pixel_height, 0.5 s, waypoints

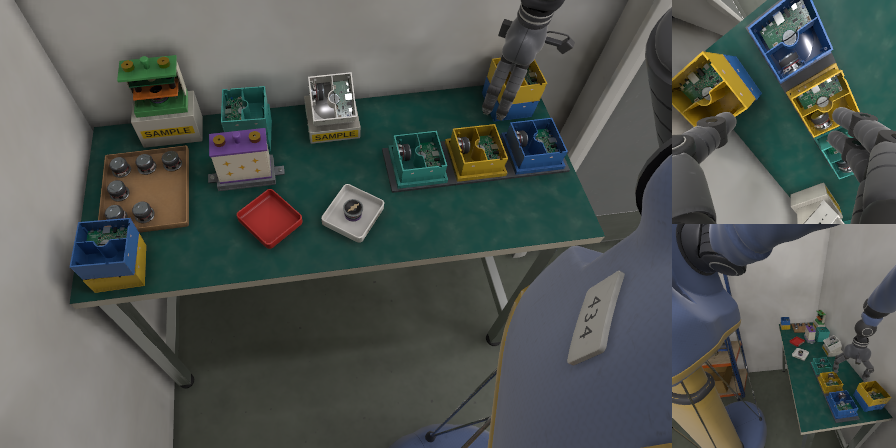R 347 811 833, -1 100 6, -46 5 -89, 112, tips 0 -68 177, 15 66 178, -15 66 178. Base. Camera 980, -1 85 52, 100 1 0

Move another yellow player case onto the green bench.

R523057169508591510501t500500500i500500500m500500500 B500500500
